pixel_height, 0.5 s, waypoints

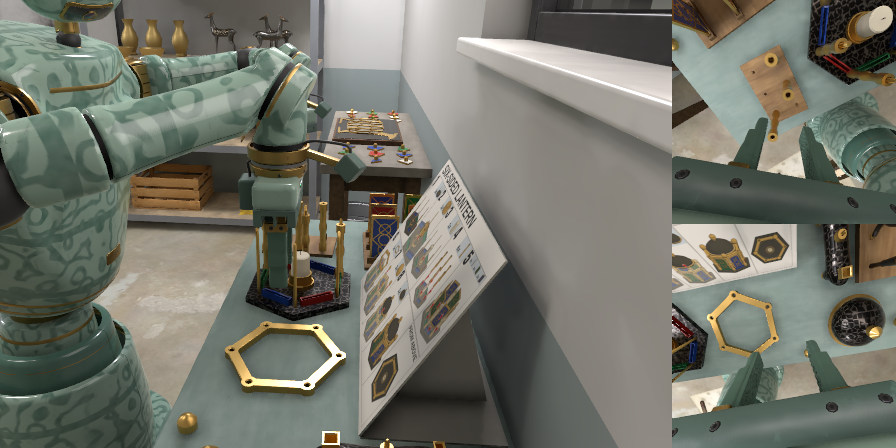R -59 294 578, 1 100 0, -1 0 -100, 52. L -89 321 1104, 1 100 -1, -71 0 -70, 38. Base. Camera 516, 1 38 93, 100 -3 0

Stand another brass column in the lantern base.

R280264222500500500500 L278177155500500501500 B500500500
